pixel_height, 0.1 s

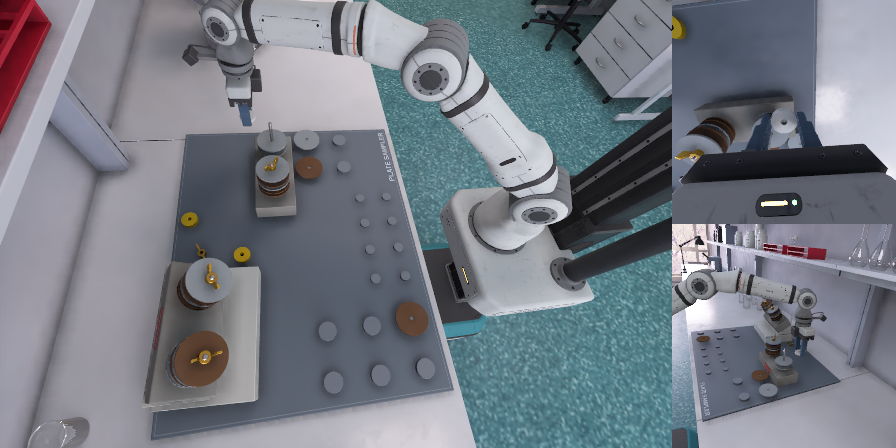R -163 553 573, -1 100 1, -12 -1 99, 37. Base. Camera 710, 9 89 45, 99 -10 0

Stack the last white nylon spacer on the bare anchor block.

R253108184500500499489 B500500500
